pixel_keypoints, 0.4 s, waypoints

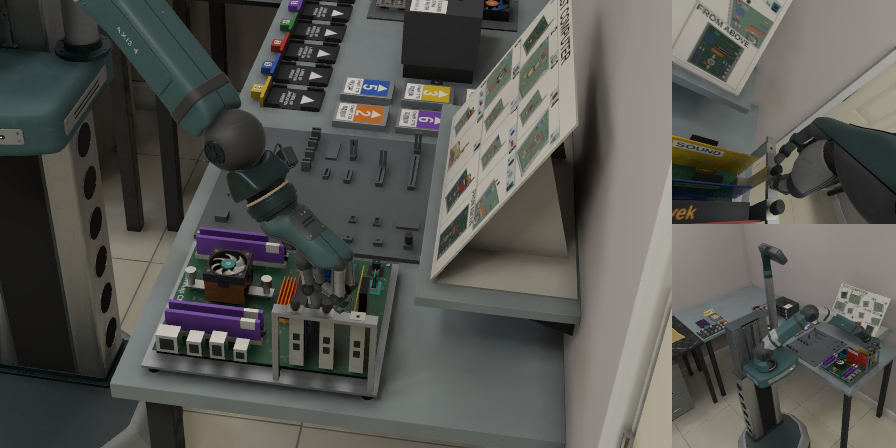R -12 98 1346, 5 83 56, 80 30 -52, 7, tips 11 32 125, 21 63 126, 6 45 69. Base. Camera 1040, 2 -80 -60

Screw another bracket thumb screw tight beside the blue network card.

R484497500483609499496618501t500515498i501485497m500500499 B500500499
